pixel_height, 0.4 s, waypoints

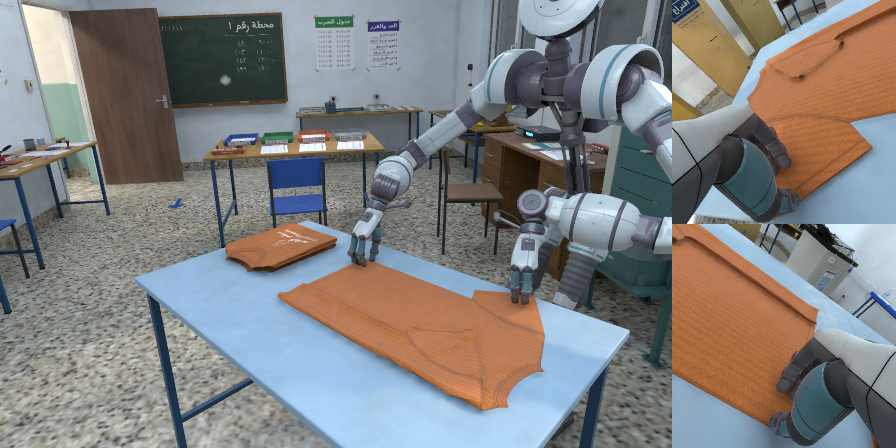R 81 645 1414, 0 100 1, -73 0 -68, 28, tips 21 34 153, 30 82 154, 6 82 154. L 491 645 1144, 1 100 0, 36 0 93, 29, tips 21 -33 153, 30 -83 155, 6 -83 155. Base. Camera 666, -1 34 94, 100 4 0

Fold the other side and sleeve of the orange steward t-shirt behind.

R366260017499500501484t500509500i500492500m500491500 L518294020501500499485t500492500i500509500m500509500 B500500500
